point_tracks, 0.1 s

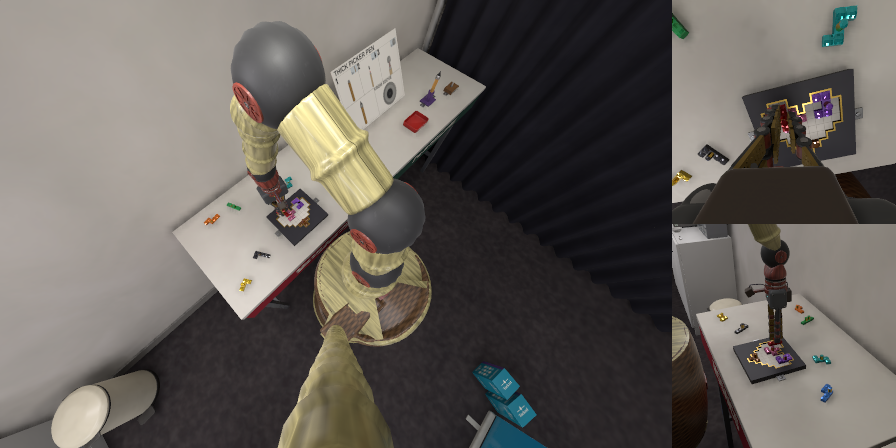R -219 -62 918, 0 37 93, 83 -52 21, 11. Camera 892, 0 -37 -93
0: (274.2, 193.3, 0.807)
1: (278.2, 209.7, 0.915)
2: (284.8, 205.9, 0.921)

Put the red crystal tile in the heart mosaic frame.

0: (274.4, 193.9, 0.811)
1: (279.5, 209.5, 0.920)
2: (283.8, 207.0, 0.925)
